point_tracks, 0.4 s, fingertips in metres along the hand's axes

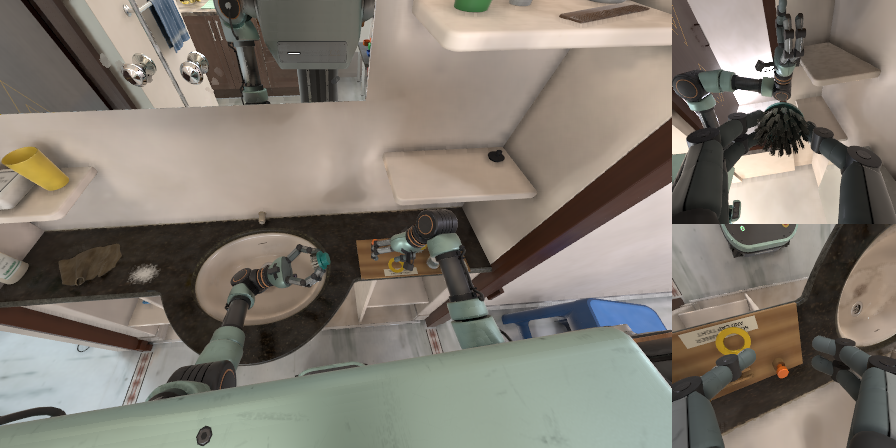R 162 107 759, -34 46 82, -94 -23 -26, 59, tips 0 -39 139, 12 37 139, -12 37 139. L -53 104 653, 92 -32 -23, -20 -88 43, 39, tips 0 28 145, 12 -28 146, -12 -28 146. Base. Camera 1604, 0 -58 -82
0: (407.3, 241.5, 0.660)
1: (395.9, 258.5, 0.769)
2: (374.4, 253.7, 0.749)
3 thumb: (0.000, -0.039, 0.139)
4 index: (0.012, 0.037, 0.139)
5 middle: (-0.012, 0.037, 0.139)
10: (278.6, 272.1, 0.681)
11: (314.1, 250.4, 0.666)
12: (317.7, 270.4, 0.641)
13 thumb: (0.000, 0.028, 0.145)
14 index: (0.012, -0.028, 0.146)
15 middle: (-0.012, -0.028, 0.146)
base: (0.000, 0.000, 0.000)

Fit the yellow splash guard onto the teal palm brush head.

0: (409.3, 244.3, 0.689)
1: (408.7, 259.1, 0.795)
2: (385.3, 254.8, 0.797)
3 thumb: (0.000, -0.040, 0.139)
4 index: (0.012, 0.038, 0.139)
5 middle: (-0.012, 0.038, 0.139)
10: (278.7, 272.0, 0.681)
11: (314.6, 252.8, 0.663)
12: (317.2, 267.8, 0.644)
13 thumb: (0.000, 0.004, 0.136)
14 index: (0.012, -0.009, 0.140)
15 middle: (-0.012, -0.008, 0.140)
